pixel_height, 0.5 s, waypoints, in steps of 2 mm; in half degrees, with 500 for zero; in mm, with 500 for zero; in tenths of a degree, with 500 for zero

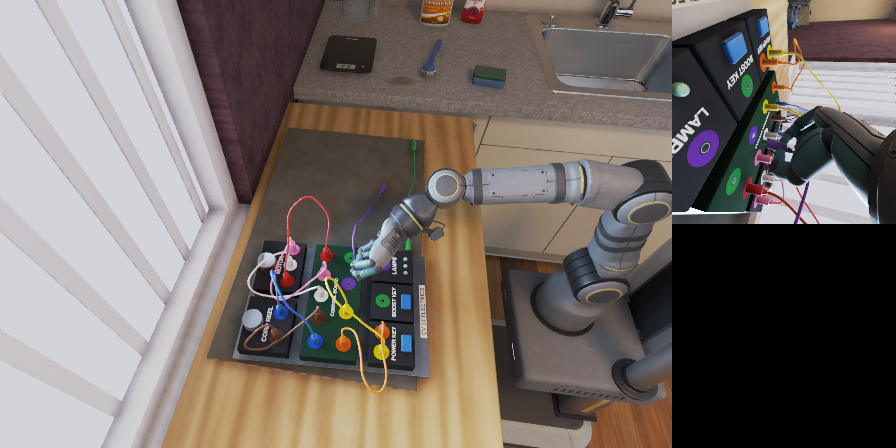R 27 634 393, -69 71 15, -34 -15 -93, 2, tips 14 28 90, 16 47 92, 5 38 53. Base. Camera 1623, 0 79 61, 100 1 0

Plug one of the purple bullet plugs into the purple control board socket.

R344273491522483516498t502506497i501494497m500500501
